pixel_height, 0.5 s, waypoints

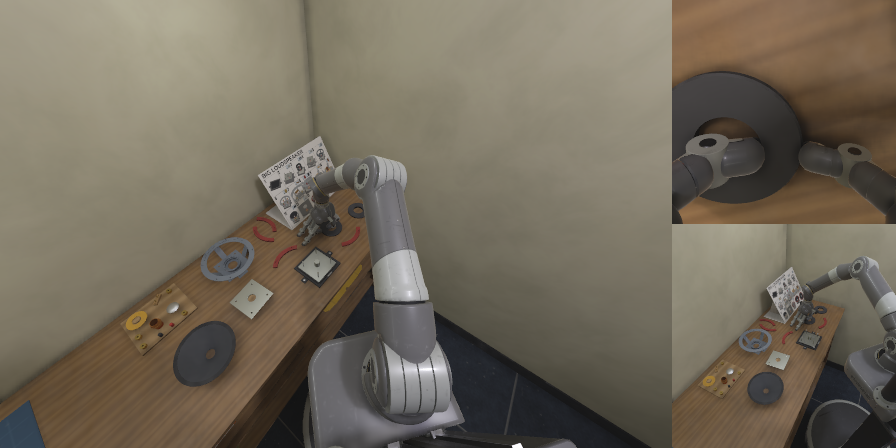R -59 856 704, 0 100 0, -87 0 -50, 23, tips 0 -26 158, 30 118 163, 0 21 160, -30 116 164. Base. Camera 864, 0 75 66, 100 0 0

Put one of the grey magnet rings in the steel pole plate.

R323229012500500500485t500506498i500498501m500490496r500501499 B501500500
